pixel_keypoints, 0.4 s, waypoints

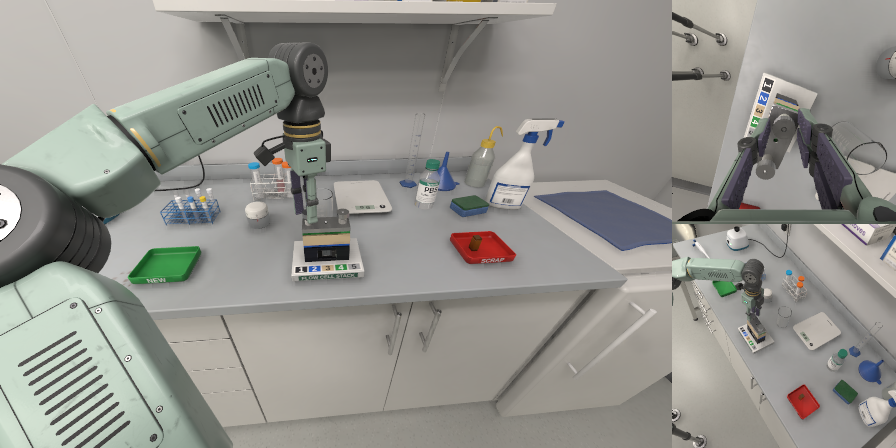R -57 -30 517, 0 82 57, -43 -52 74, 33. Base. Camera 419, 0 -82 -57

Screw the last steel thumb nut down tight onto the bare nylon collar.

R467392501471484509472470494 B500500500
